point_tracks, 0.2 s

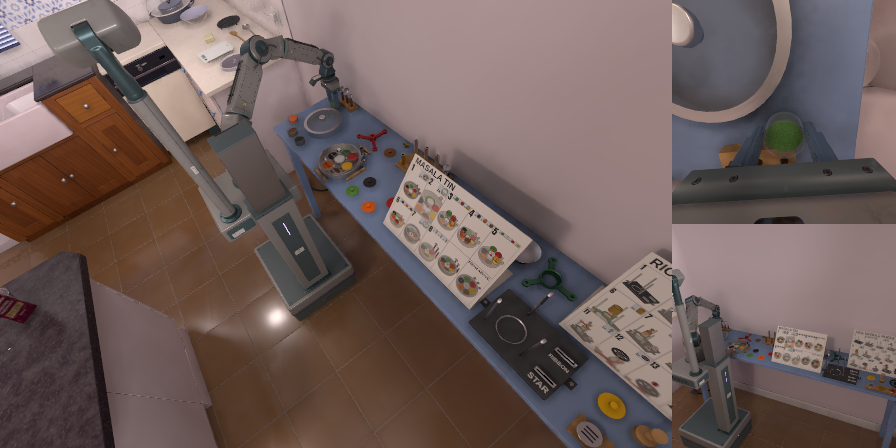R -13 -639 1590, 17 55 82, -55 -64 54, 53. Base. Camera 993, -18 -55 -82
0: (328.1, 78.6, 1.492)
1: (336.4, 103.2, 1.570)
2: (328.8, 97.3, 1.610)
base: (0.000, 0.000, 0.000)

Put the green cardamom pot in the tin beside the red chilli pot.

0: (326.8, 73.3, 1.469)
1: (334.7, 98.0, 1.551)
2: (328.3, 93.1, 1.584)
